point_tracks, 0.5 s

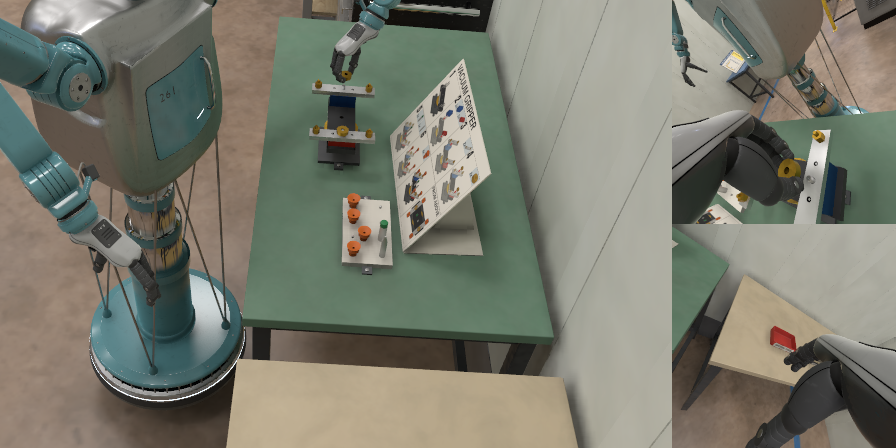R -358 97 1313, -8 69 72, 88 39 -27, 96, tips 15 -12 123, 21 106 124, 4 106 125. L 24 -386 1976, -9 69 72, 69 -48 54, 22, tips 15 -28 124, 21 -64 125, 4 -65 125. Base. Camera 2198, 8 -69 -72
0: (115.7, 232.1, 1.226)
1: (97.6, 266.1, 1.329)
2: (152.6, 293.9, 1.297)
3: (0.015, -0.012, 0.123)
4: (0.021, 0.106, 0.124)
5: (0.004, 0.106, 0.125)
10: (348.9, 31.4, 1.890)
11: (349.9, 69.1, 1.988)
12: (338.6, 75.2, 1.965)
13: (0.015, -0.028, 0.124)
14: (0.021, -0.064, 0.125)
15: (0.004, -0.065, 0.125)
base: (0.000, 0.000, 0.000)

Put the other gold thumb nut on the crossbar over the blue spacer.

0: (116.1, 232.6, 1.226)
1: (97.9, 266.6, 1.329)
2: (152.9, 294.5, 1.297)
10: (347.8, 34.9, 1.906)
11: (346.6, 73.0, 2.000)
12: (339.8, 77.3, 1.985)
13: (0.015, -0.036, 0.122)
14: (0.021, -0.061, 0.124)
15: (0.005, -0.060, 0.123)
